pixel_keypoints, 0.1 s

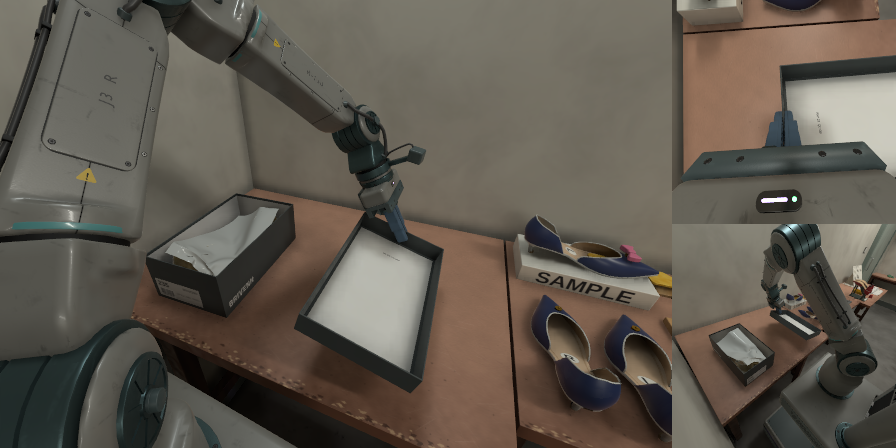R 132 20 620, 43 85 31, -36 48 -80, 2. Base. Camera 449, 1 -85 -52

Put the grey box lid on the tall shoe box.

R561413458569494489566504480
